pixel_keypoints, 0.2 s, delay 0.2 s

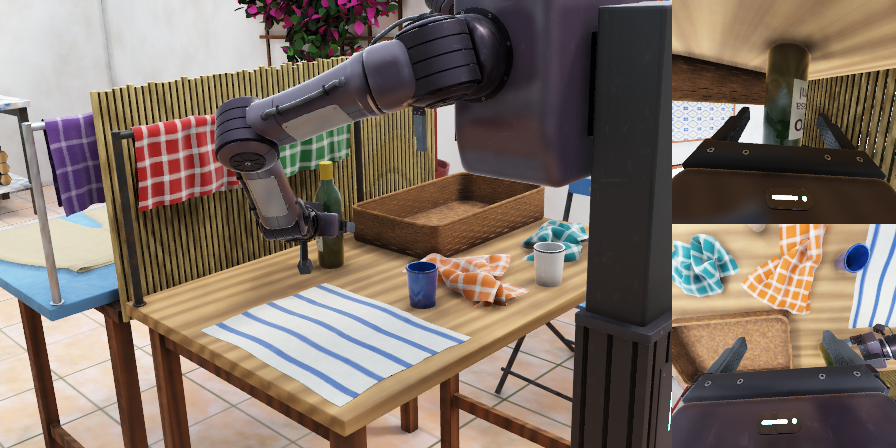R 217 -173 1577, 5 95 29, -74 24 -63, 110. L -19 5 1651, 31 4 95, -95 -4 31, 97. Camera 583, -5 -95 -29

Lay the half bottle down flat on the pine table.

R603286500623366500582382500 L476496516470498515520502515
